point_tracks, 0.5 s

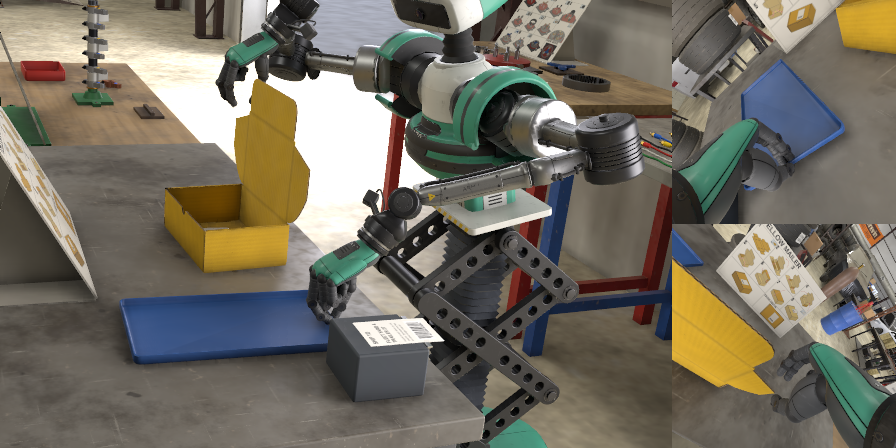R -188 -253 1957, -14 88 45, -90 7 -43, 28, tips 15 26 124, 23 68 125, 6 69 125, -10 40 66, -21 40 59. L -11 148 1576, -9 94 34, 95 -3 32, 0, tips 15 -38 124, 23 -50 124, 7 -50 124, -9 -40 59, -21 -40 54. Base. Camera 688, 9 -94 -34
0: (248.0, 40.4, 1.903)
1: (253.0, 97.5, 1.967)
2: (230.7, 97.9, 1.946)
3: (0.015, 0.026, 0.124)
4: (0.023, 0.068, 0.125)
5: (0.006, 0.069, 0.125)
6: (-0.010, 0.040, 0.066)
7: (-0.021, 0.040, 0.059)
10: (334.7, 245.2, 1.535)
11: (334.0, 313.2, 1.579)
12: (322.3, 313.9, 1.573)
13: (0.015, -0.038, 0.124)
14: (0.023, -0.050, 0.124)
15: (0.007, -0.050, 0.124)
16: (-0.009, -0.040, 0.059)
17: (-0.021, -0.040, 0.054)
base: (0.000, 0.000, 0.000)

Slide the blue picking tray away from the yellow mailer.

0: (247.5, 40.6, 1.902)
1: (252.6, 97.7, 1.966)
2: (230.3, 98.2, 1.946)
5: (0.007, 0.068, 0.125)
6: (-0.010, 0.041, 0.066)
7: (-0.022, 0.039, 0.059)
10: (304.8, 254.4, 1.496)
11: (305.2, 323.9, 1.540)
12: (293.1, 324.7, 1.534)
13: (0.017, -0.057, 0.116)
14: (0.021, -0.043, 0.121)
15: (0.006, -0.043, 0.120)
16: (-0.010, -0.042, 0.056)
17: (-0.021, -0.041, 0.051)
